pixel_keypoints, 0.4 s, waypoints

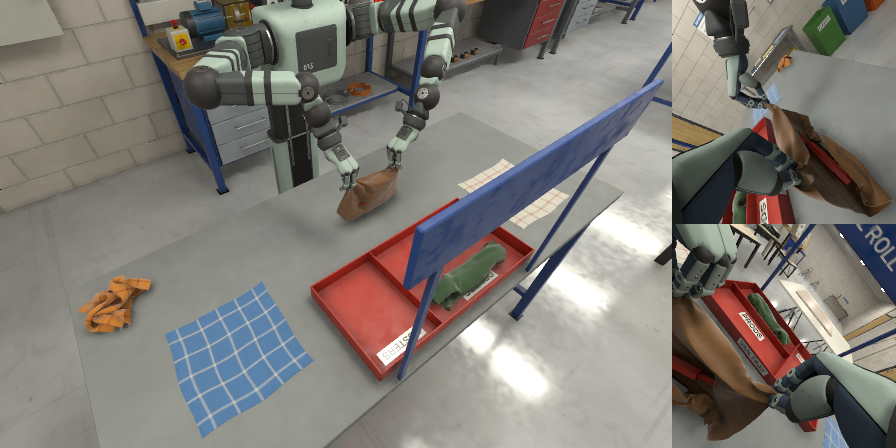R 33 -107 927, 4 69 73, 66 53 -54, 0, tips 12 33 104, 18 43 106, 4 43 106, -11 38 102. L 172 -179 1012, 0 70 71, 69 -52 51, 0, tips 13 -31 105, 18 -42 105, 6 -41 106, -10 -38 102. Base. Camera 770, -1 -69 -72

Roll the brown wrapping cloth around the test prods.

R506379488505432490510438490t504527486i498483492m500492496r500500500 L559348490555403490551407489t503468483i498518491m498510494r500499500 B500500500
